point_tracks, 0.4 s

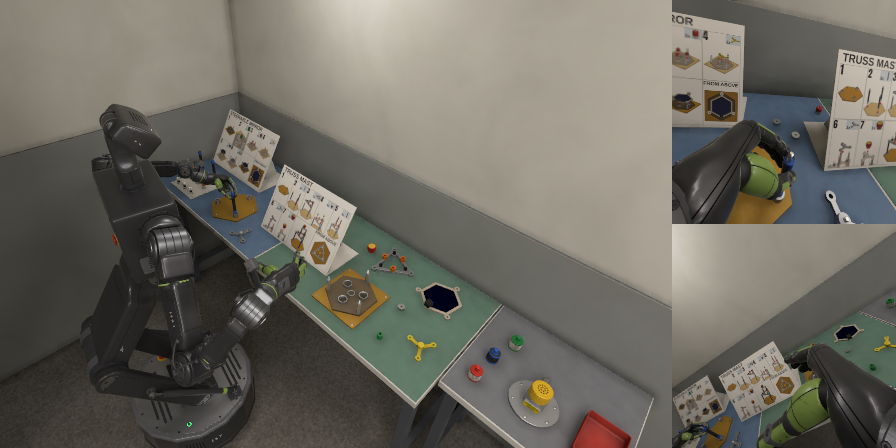R -160 98 1086, -34 -33 88, 94 -18 30, 96, tips 15 -12 123, 21 106 124, 4 106 125, -13 107 122, -28 104 102. L -458 -125 1747, 55 83 12, -59 49 -65, 9, tips 15 -35 124, 24 -58 126, 6 -60 126, -10 -40 61, -21 -40 55. Base. Camera 1141, 4 -78 -63
0: (287.2, 278.6, 0.981)
1: (255.9, 263.4, 1.069)
2: (297.3, 254.4, 1.103)
3: (0.015, -0.012, 0.123)
4: (0.021, 0.106, 0.124)
5: (0.004, 0.106, 0.125)
6: (-0.013, 0.107, 0.122)
7: (-0.028, 0.104, 0.102)
10: (215.3, 171.8, 1.732)
11: (228.8, 196.0, 1.738)
12: (233.7, 193.2, 1.756)
13: (0.015, -0.035, 0.124)
14: (0.024, -0.058, 0.126)
15: (0.006, -0.060, 0.126)
16: (-0.010, -0.040, 0.061)
17: (-0.021, -0.040, 0.055)
base: (0.000, 0.000, 0.000)

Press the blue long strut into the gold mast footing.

0: (287.2, 278.7, 0.981)
1: (255.8, 263.4, 1.069)
2: (297.2, 254.4, 1.103)
10: (215.3, 172.8, 1.734)
11: (229.6, 196.6, 1.742)
12: (233.0, 194.6, 1.755)
13: (0.018, -0.059, 0.115)
14: (0.022, -0.047, 0.121)
15: (0.006, -0.047, 0.119)
16: (-0.010, -0.042, 0.058)
17: (-0.022, -0.041, 0.053)
